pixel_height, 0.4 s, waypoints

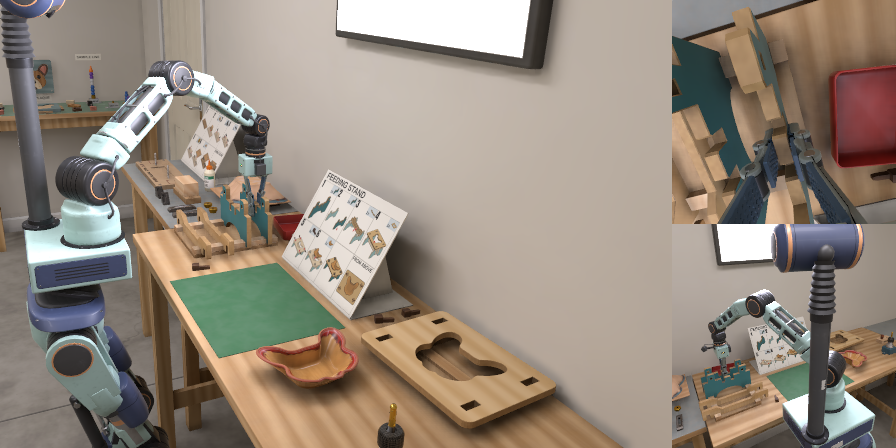R -235 679 1925, 0 100 1, 88 0 47, 15. Base. Camera 768, 1 35 94, 100 -4 0

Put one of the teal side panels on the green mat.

R256172216500495500487
